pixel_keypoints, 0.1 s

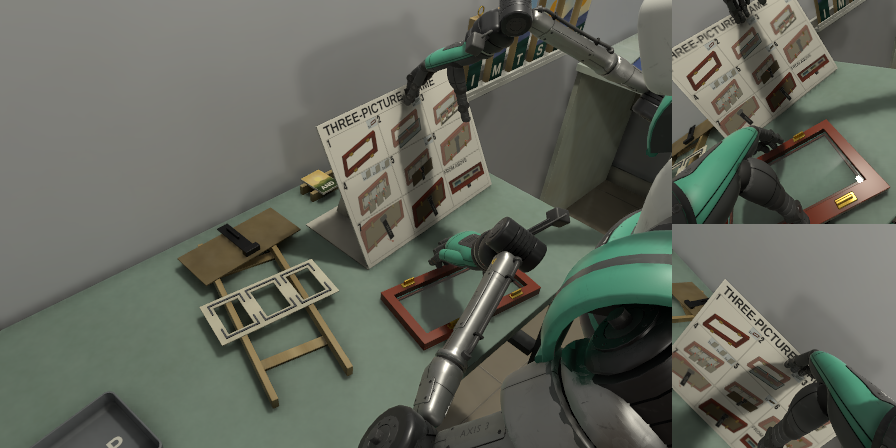R 189 -220 1049, -1 77 64, -82 -37 44, 96, tips 15 -12 123, 21 106 124, 4 106 125, -12 107 122, -28 104 102. L 239 93 982, 15 68 72, 49 58 -65, 96, tips 15 12 123, 21 -105 124, 4 -106 125, -13 -105 122, -28 -104 102. Base. Camera 743, 0 -76 -64

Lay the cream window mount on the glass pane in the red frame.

R608231500t500500500i500500500m500500500r500500500l500500500 L638497487658599487614536489t500500500i500500500m500500500r500501500l500500500 B500500500
